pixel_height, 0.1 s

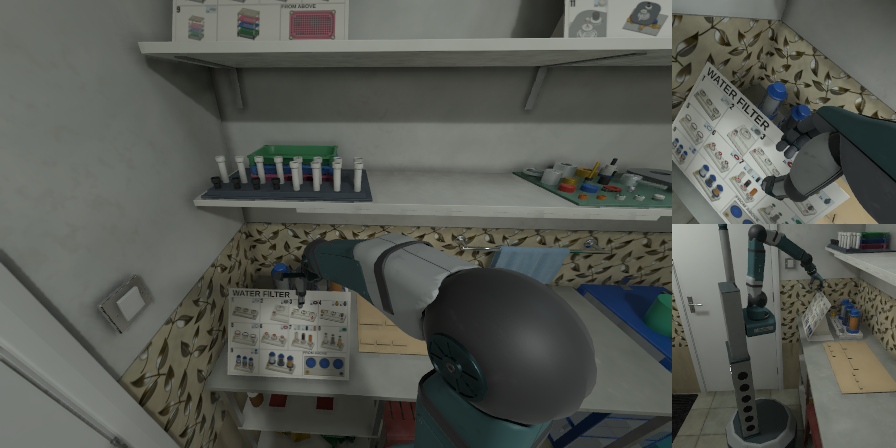R -105 520 461, -18 97 -16, -17 13 98, 37, tips 15 21 124, 21 73 126, 5 73 125. Base. Camera 847, 0 50 86, 100 0 0

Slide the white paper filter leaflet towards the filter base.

done
